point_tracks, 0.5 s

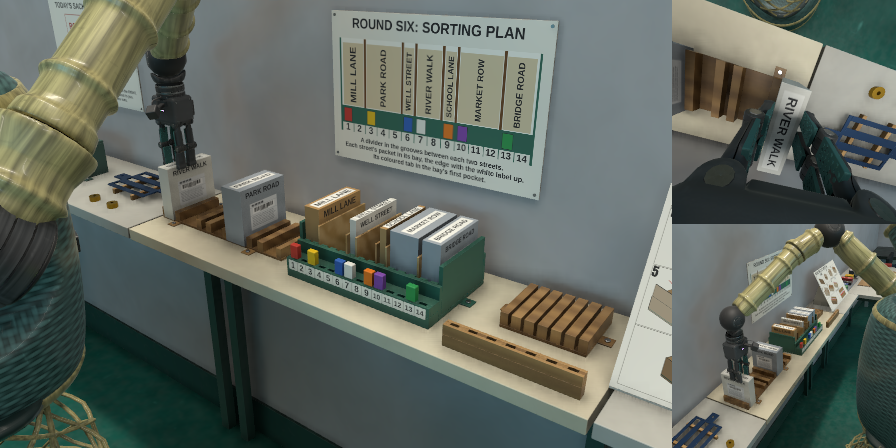R -366 -154 1475, 3 92 40, -78 -23 58, 35. Base. Camera 585, -3 -92 -40
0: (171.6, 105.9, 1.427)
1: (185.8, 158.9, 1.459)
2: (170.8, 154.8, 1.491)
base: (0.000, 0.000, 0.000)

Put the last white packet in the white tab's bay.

0: (169.3, 83.5, 1.407)
1: (183.1, 137.6, 1.440)
2: (169.1, 134.2, 1.470)
